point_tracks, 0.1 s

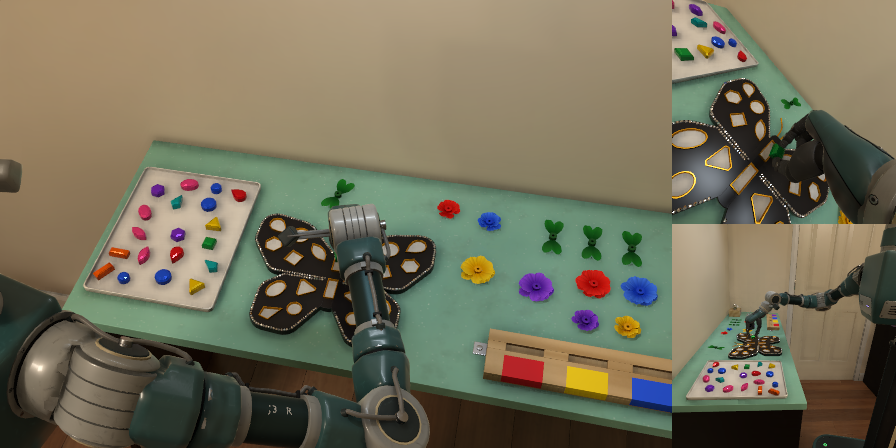R 12 50 1446, 4 62 78, -9 -78 62, 7, tips 16 32 124, 16 63 125, 7 45 62, -10 42 56, -22 42 51. Base. Camera 1967, -4 -65 -76
0: (339.4, 207.8, 1.352)
1: (342.5, 257.7, 1.437)
2: (341.0, 245.3, 1.455)
3: (0.016, 0.032, 0.124)
4: (0.016, 0.063, 0.125)
5: (0.007, 0.045, 0.062)
6: (-0.010, 0.042, 0.056)
7: (-0.022, 0.042, 0.051)
base: (0.000, 0.000, 0.000)

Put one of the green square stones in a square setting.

0: (366.8, 213.5, 1.345)
1: (368.2, 261.3, 1.433)
2: (366.4, 252.1, 1.446)
3: (0.017, 0.043, 0.121)
4: (0.017, 0.053, 0.122)
5: (0.007, 0.045, 0.063)
6: (-0.010, 0.042, 0.057)
7: (-0.021, 0.041, 0.052)
